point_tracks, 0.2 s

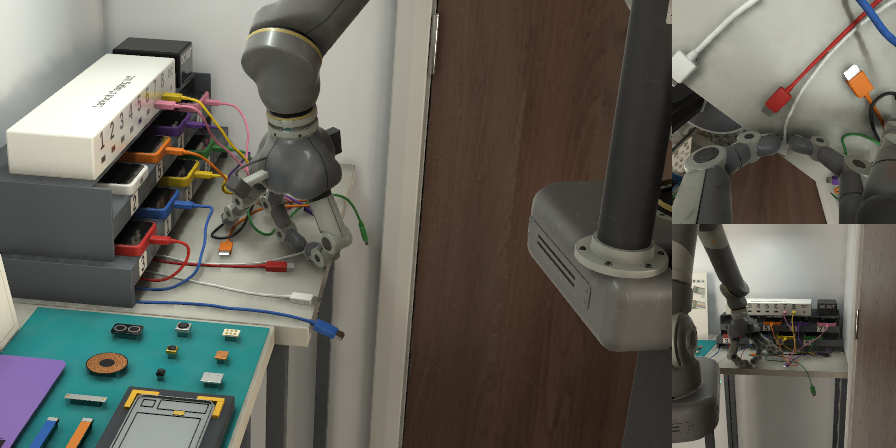R -37 36 1342, 7 84 53, -64 -37 67, 8, tips 0 -16 158, 30 125 157, 0 16 161, -30 125 157. Base. Camera 1415, 4 -92 -39
0: (297.0, 168.7, 1.278)
1: (312.9, 255.5, 1.332)
2: (298.9, 246.8, 1.352)
3: (0.000, -0.016, 0.158)
4: (0.030, 0.125, 0.157)
5: (0.000, 0.016, 0.161)
6: (-0.030, 0.125, 0.157)
base: (0.000, 0.000, 0.000)

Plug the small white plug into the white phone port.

0: (297.0, 164.9, 1.276)
1: (312.4, 251.7, 1.331)
2: (299.3, 243.6, 1.349)
3: (0.000, -0.016, 0.157)
5: (0.000, 0.014, 0.160)
